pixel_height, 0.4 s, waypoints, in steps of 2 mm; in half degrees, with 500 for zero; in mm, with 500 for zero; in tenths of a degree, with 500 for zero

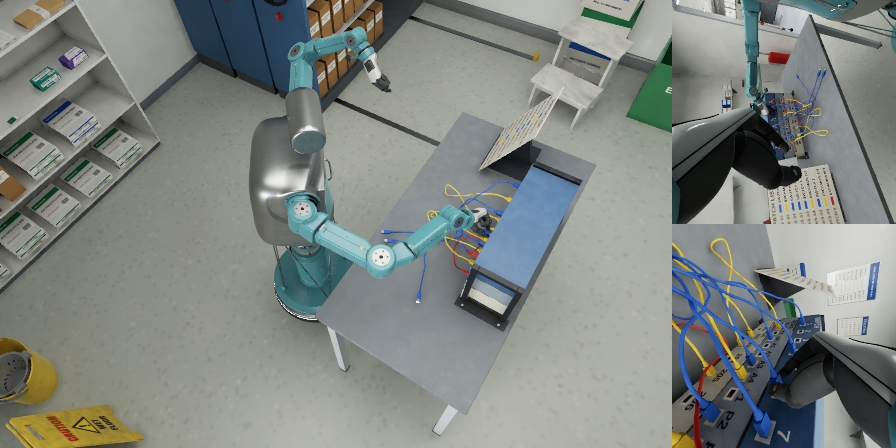R 413 1506 861, 50 81 -30, 56 -4 83, 2, tips 17 35 124, 16 58 126, 7 45 62. L 93 1334 1447, 64 76 3, -5 0 100, 15, tips 15 -26 124, 15 -68 125, 6 -44 74. Base. Camera 2526, -7 85 52, 100 9 0

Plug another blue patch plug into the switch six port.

R489233510500496500498t501529487i506471486m500500500 L387085596500500500501t500500500i500500500m500500500 B500500500
